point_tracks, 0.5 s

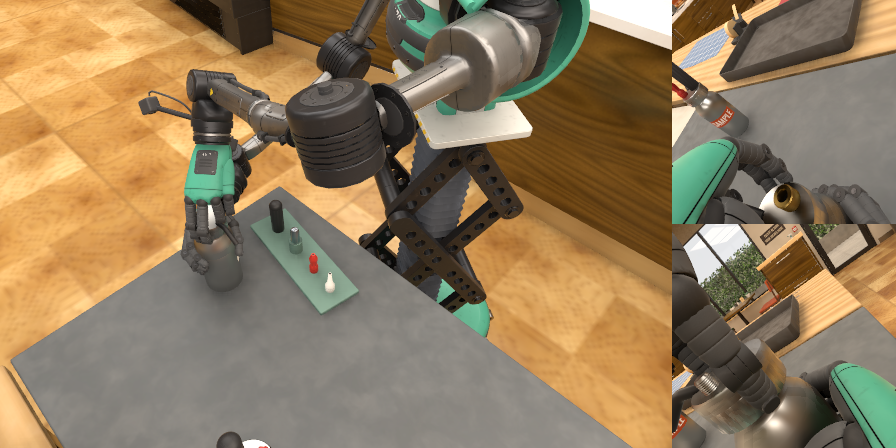R -210 59 890, 44 81 -38, -89 33 -32, 49, tips 16 13 123, 21 76 125, 5 78 125, -12 83 121, -27 87 109. L -218 -7 846, -2 67 74, 5 -74 67, 61, tips 15 -8 125, 24 -84 125, 6 -84 125, -10 -40 66, -21 -39 60. Base. Camera 794, 1 -67 -74
0: (196.7, 202.9, 0.936)
1: (237.1, 249.2, 0.901)
2: (200.4, 262.7, 0.879)
3: (0.016, 0.013, 0.123)
4: (0.021, 0.076, 0.125)
5: (0.005, 0.078, 0.125)
6: (-0.012, 0.083, 0.121)
7: (-0.027, 0.087, 0.109)
10: (194.5, 166.3, 0.757)
11: (213.2, 202.2, 0.873)
12: (202.5, 236.8, 0.819)
13: (0.015, -0.008, 0.125)
14: (0.024, -0.084, 0.125)
15: (0.006, -0.084, 0.125)
16: (-0.010, -0.040, 0.066)
17: (-0.021, -0.039, 0.060)
base: (0.000, 0.000, 0.000)

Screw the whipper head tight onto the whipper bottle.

0: (197.0, 203.6, 0.937)
1: (233.6, 251.2, 0.900)
2: (204.8, 262.0, 0.883)
3: (0.017, 0.054, 0.113)
4: (0.020, 0.054, 0.120)
5: (0.005, 0.063, 0.120)
6: (-0.012, 0.075, 0.120)
7: (-0.027, 0.086, 0.109)
10: (194.8, 167.2, 0.758)
11: (213.3, 207.8, 0.866)
12: (204.2, 232.2, 0.828)
13: (0.018, -0.049, 0.116)
14: (0.022, -0.063, 0.123)
15: (0.006, -0.066, 0.121)
16: (-0.010, -0.040, 0.063)
17: (-0.021, -0.039, 0.058)
